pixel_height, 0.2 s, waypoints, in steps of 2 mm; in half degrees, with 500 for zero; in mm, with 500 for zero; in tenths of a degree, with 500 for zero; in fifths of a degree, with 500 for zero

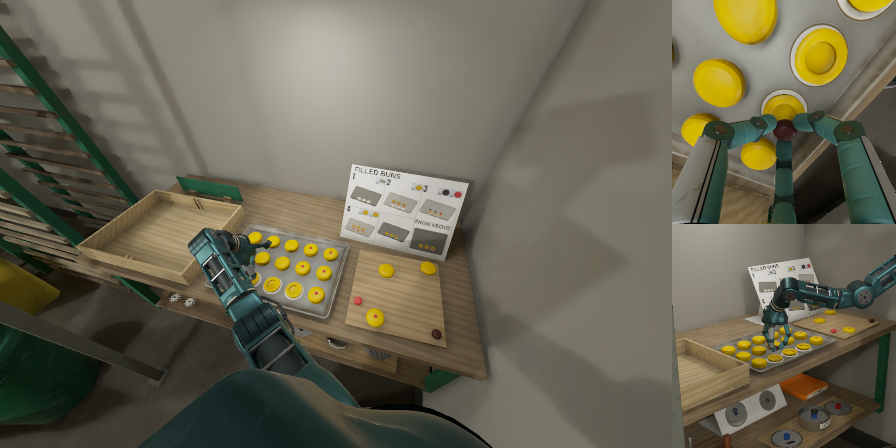R -302 661 428, 0 100 0, -27 0 -96, 22, tips 0 -18 152, 18 10 152, -17 10 152. Base. Head 47 45. Camera 1518, 0 71 71, 100 0 0

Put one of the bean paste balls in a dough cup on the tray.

R249275415500500500486t500504498i496497498m503497498 B501500500
